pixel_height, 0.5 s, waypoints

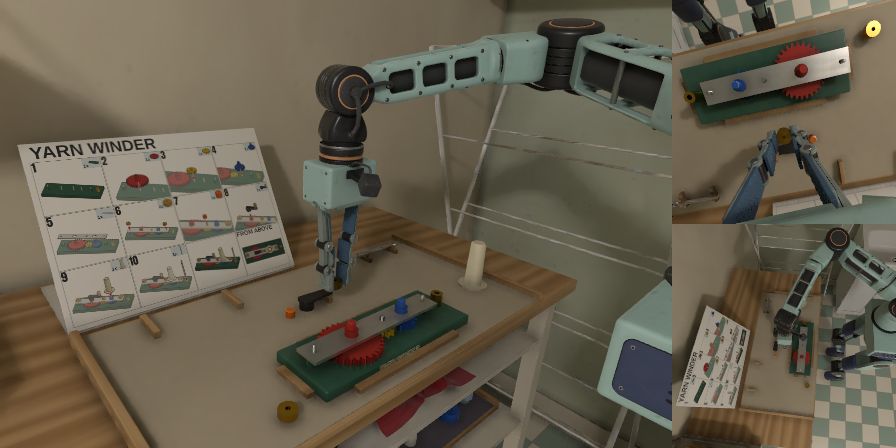R 13 324 670, 0 100 1, -72 0 -69, 23. Base. Camera 416, 2 34 94, 100 -4 0

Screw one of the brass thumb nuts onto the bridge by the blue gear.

R410271099499419499491 B500500500
